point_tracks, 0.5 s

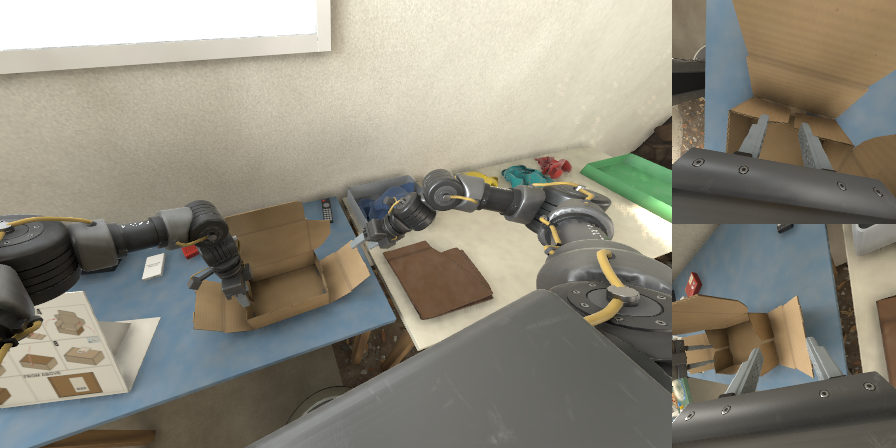R 84 65 696, -52 45 72, 83 9 55, 60. L -271 213 667, 5 76 65, -35 -60 72, 43. Base. Camera 1521, 0 -68 -73
0: (388.8, 226.7, 0.610)
1: (351.7, 243.3, 0.674)
2: (371.6, 244.3, 0.718)
10: (229.7, 269.2, 0.589)
11: (243.3, 286.0, 0.690)
12: (244.5, 303.4, 0.644)
base: (0.000, 0.000, 0.000)

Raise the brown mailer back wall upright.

0: (403.4, 235.4, 0.692)
1: (368.9, 250.8, 0.751)
2: (385.4, 251.9, 0.796)
10: (230.4, 270.2, 0.599)
11: (243.6, 286.8, 0.699)
12: (244.8, 304.4, 0.652)
base: (0.000, 0.000, 0.001)
